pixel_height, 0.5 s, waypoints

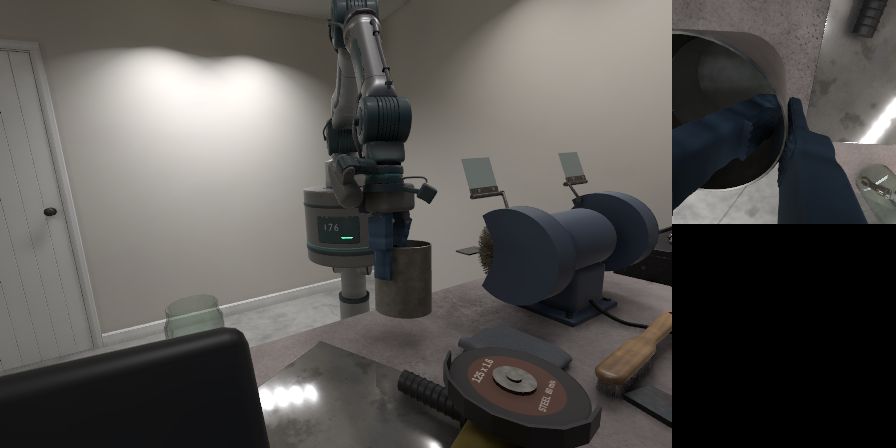R 73 183 506, -3 99 -10, -71 -9 -69, 5. Camera 314, -1 19 98, 100 6 0

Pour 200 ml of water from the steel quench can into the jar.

R347269159486461504495
